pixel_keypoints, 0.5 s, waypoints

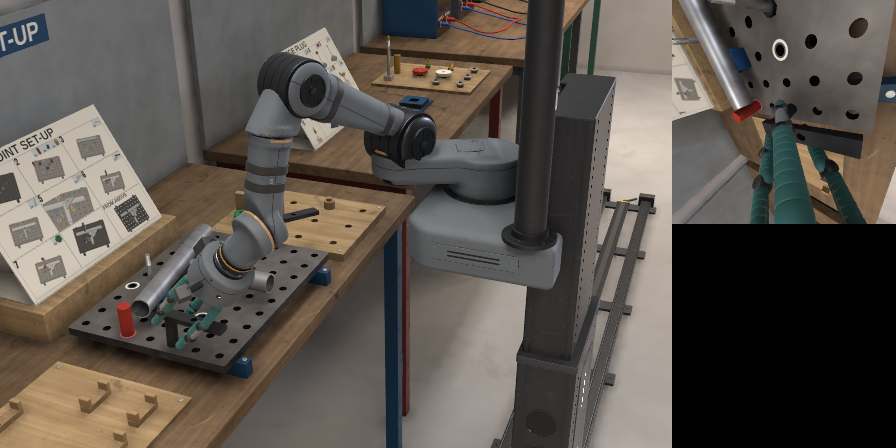R -290 183 1530, -57 59 58, 82 39 41, 53. Base. Camera 917, -4 -89 -45

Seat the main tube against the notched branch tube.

R376582486326626486363648486 B500500500
